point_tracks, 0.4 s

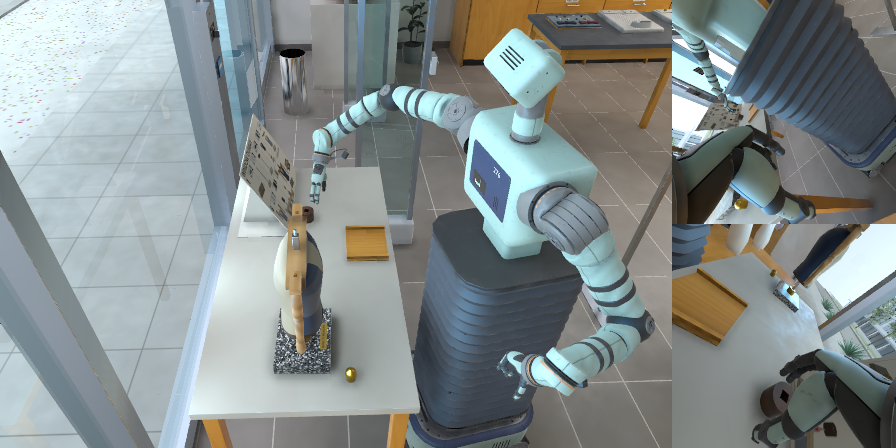R -59 -106 1771, 1 77 64, -36 60 -71, 64, tips 13 1 104, 20 78 105, 5 78 105. L 399 363 1135, -16 78 60, 23 62 -75, 44, tips 12 -1 104, 13 -78 105, 5 -36 62. Base. Camera 1142, -1 -77 -64
0: (317.6, 165.8, 1.695)
1: (323.1, 187.3, 1.802)
2: (314.2, 200.4, 1.741)
3: (0.013, 0.001, 0.104)
4: (0.020, 0.078, 0.105)
5: (0.005, 0.078, 0.105)
10: (527.6, 347.3, 1.063)
11: (514.2, 392.1, 1.111)
12: (500.5, 368.4, 1.159)
13: (0.012, -0.001, 0.104)
14: (0.013, -0.078, 0.105)
15: (0.005, -0.036, 0.062)
base: (0.000, 0.000, 0.000)

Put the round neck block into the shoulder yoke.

0: (317.2, 165.8, 1.694)
1: (322.8, 187.3, 1.801)
2: (313.9, 200.4, 1.741)
10: (527.2, 347.9, 1.062)
11: (513.8, 392.7, 1.111)
12: (500.1, 368.9, 1.158)
13: (0.012, -0.001, 0.105)
15: (0.005, -0.036, 0.063)
base: (0.010, -0.018, 0.083)
